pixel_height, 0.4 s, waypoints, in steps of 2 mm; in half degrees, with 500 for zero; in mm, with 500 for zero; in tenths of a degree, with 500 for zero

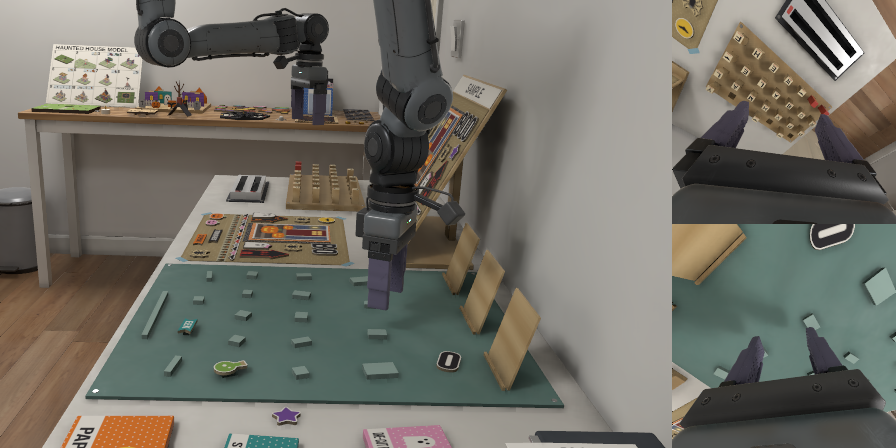R 87 359 881, 0 100 0, -37 0 -93, 60. L -60 222 1648, 0 100 0, -53 0 85, 94. Base. Camera 1214, 1 29 96, 100 -4 0

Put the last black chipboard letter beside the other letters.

R450332424500463500500 L307116496 B500500500
